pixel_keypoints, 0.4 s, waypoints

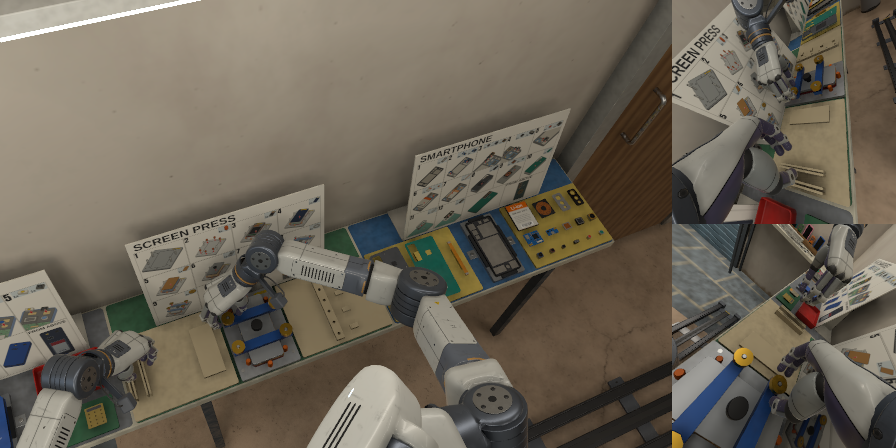R -243 207 1414, -8 52 85, -88 37 -30, 38, tips 15 20 124, 24 73 125, 6 73 126, -10 40 65, -22 39 59. L -401 293 1288, -8 51 85, -52 71 -48, 26, tips 15 -26 124, 24 -68 125, 7 -67 125, -10 -41 66, -21 -39 59. Base. Camera 1404, 8 -51 -86

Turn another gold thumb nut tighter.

R388604503405629504379646502t500499500i500500500m500500500r500500500l500500500 L293682500296728499313696501t500500500i500501500m500500500r500500500l500500500 B500499500
